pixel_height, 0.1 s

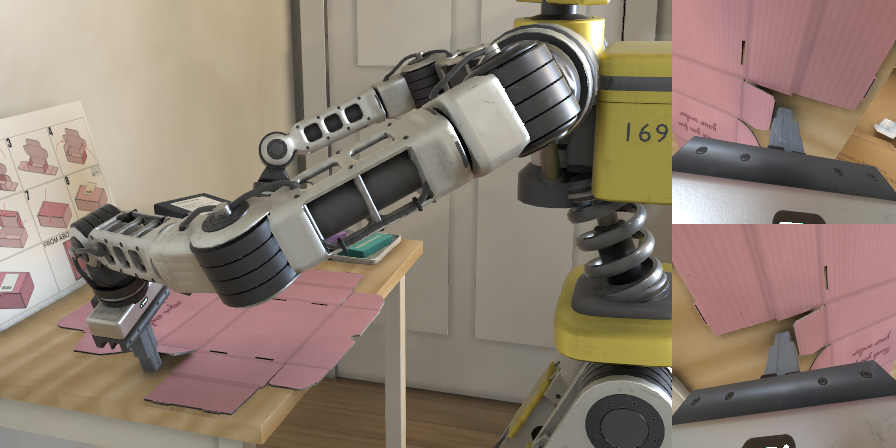R -134 494 1365, -12 94 -32, -33 -34 -88, 0. L -261 493 1031, 12 94 32, -33 34 -88, 0. Base. Camera 510, -1 29 96, 100 3 0

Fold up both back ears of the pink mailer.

R263272016500500500500 L152358017500500500500 B500500500
